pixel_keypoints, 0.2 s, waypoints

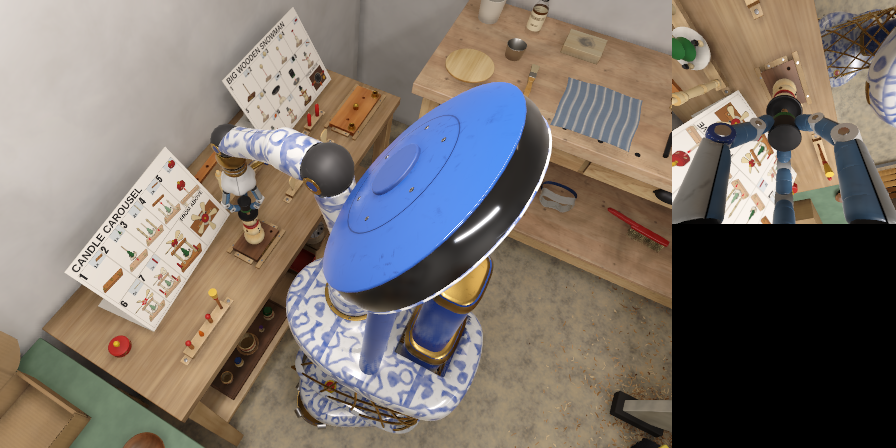R -246 -59 1270, -1 51 86, 17 85 -50, 29, tips 0 -22 147, 19 12 147, -21 12 146. Base. Camera 1281, 0 -51 -86

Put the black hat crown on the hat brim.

R402427503409459500409474506t500513495i484490492m515491493 B500500500
